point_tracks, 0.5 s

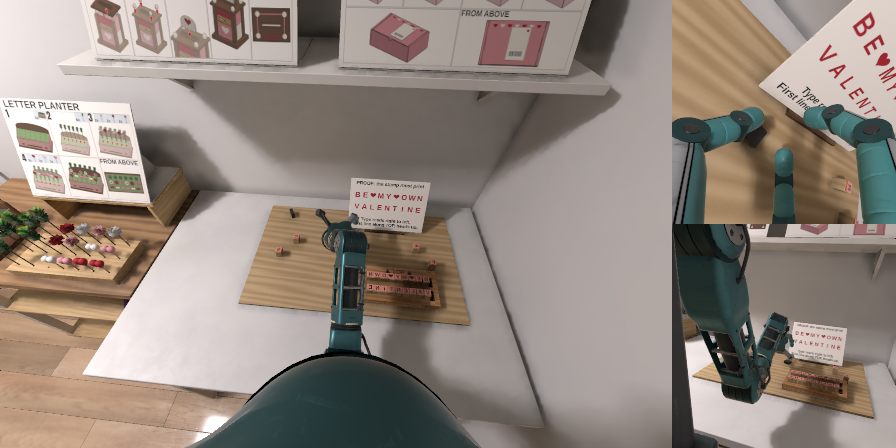R 53 22 832, 36 -15 92, 92 -13 -38, 42, tips 0 -29 153, 25 15 153, -25 15 152. Base. Camera 724, 0 -65 -76
0: (338.4, 237.1, 0.722)
1: (342.4, 230.8, 0.844)
2: (360.2, 228.6, 0.821)
3: (0.000, -0.029, 0.153)
4: (0.025, 0.015, 0.153)
5: (-0.025, 0.015, 0.152)
base: (0.000, 0.000, 0.000)

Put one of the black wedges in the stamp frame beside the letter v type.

0: (337.6, 239.4, 0.726)
1: (342.5, 231.6, 0.847)
2: (359.3, 228.9, 0.823)
3: (0.000, -0.029, 0.152)
4: (0.022, 0.013, 0.154)
